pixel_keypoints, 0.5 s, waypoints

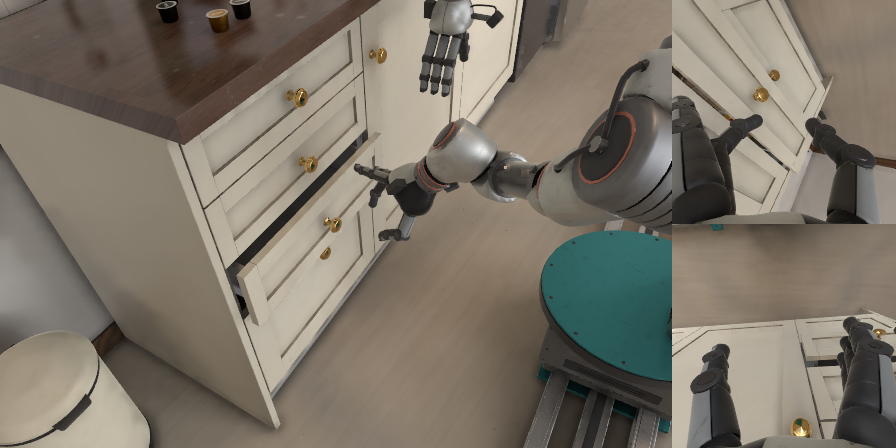R 232 -314 1039, 10 73 68, -54 61 -58, 126, tips 0 -75 145, 23 74 147, 0 74 147, -23 74 147. L 82 -12 952, -47 43 77, 25 90 -35, 50, tips 0 35 145, 23 -99 133, 0 -33 147, -23 -101 130. Camera 758, -10 -73 -68

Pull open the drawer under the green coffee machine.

L573468546527517538536478546t500500500i500496496m500500500r500498498
